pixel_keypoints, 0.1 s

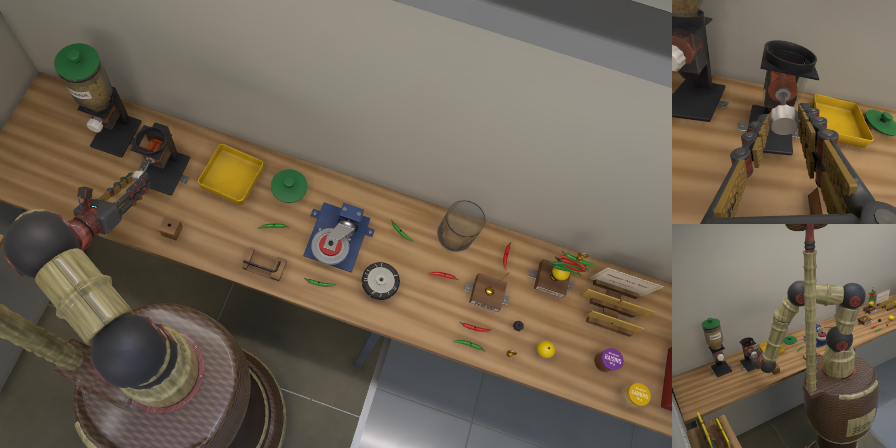R -515 -109 1593, 38 -59 71, 92 21 -32, 36. Base. Camera 1604, 6 -38 -92

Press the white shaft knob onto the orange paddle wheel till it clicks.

R273466504297424503310429505 B500500500
